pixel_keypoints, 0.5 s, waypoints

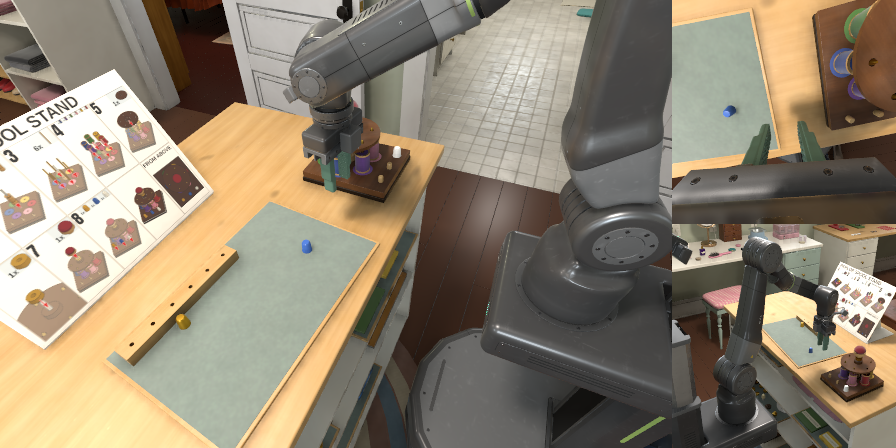R 3 -85 691, 7 70 71, 58 -61 54, 34. Base. Camera 541, -6 -70 -71

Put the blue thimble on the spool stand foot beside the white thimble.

R459418460459512463478486465 B500500500
